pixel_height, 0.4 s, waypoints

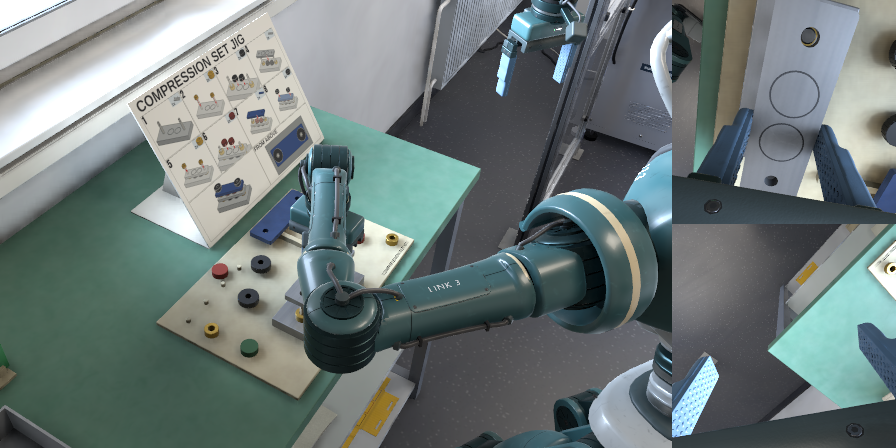R 365 607 1044, 0 100 0, -90 0 -43, 110. L 25 841 815, 0 100 -1, -87 1 49, 48. Base. Camera 933, 4 67 74, 100 -5 0

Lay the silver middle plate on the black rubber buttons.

R531080326 L323279060500500500490 B500500500
